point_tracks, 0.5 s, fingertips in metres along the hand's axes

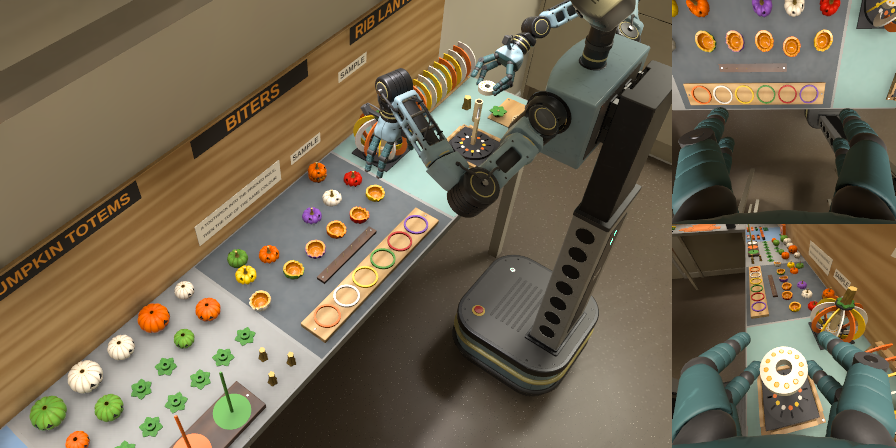R 455 -424 2022, -66 75 2, -64 -57 52, 69, tips 19 -43 131, 19 43 132, -19 31 132, -19 -32 132. L 138 -173 1713, 2 66 75, 64 -58 49, 112, tips 19 66 131, 19 -66 131, -19 -66 131, -19 66 131. Base. Camera 1514, -2 -66 -75
0: (512.6, 51.8, 2.020)
1: (497.4, 89.0, 1.999)
2: (475.1, 75.3, 2.046)
3 thumb: (0.019, -0.043, 0.131)
4 index: (0.019, 0.043, 0.132)
5 middle: (-0.019, 0.031, 0.132)
6 ring: (-0.019, -0.032, 0.132)
10: (391.1, 118.8, 1.623)
11: (404.3, 141.7, 1.746)
12: (373.0, 169.3, 1.681)
13 thumb: (0.019, 0.066, 0.131)
14 index: (0.019, -0.066, 0.131)
15 middle: (-0.019, -0.066, 0.131)
16 ring: (-0.019, 0.066, 0.131)
base: (0.000, 0.000, 0.000)

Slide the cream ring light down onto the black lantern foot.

0: (503.0, 66.0, 2.061)
1: (490.1, 103.0, 2.039)
2: (467.2, 89.9, 2.083)
3 thumb: (0.019, -0.044, 0.131)
5 middle: (-0.019, 0.015, 0.129)
6 ring: (-0.019, -0.016, 0.129)
10: (391.0, 118.8, 1.623)
11: (404.2, 141.8, 1.746)
12: (372.9, 169.3, 1.681)
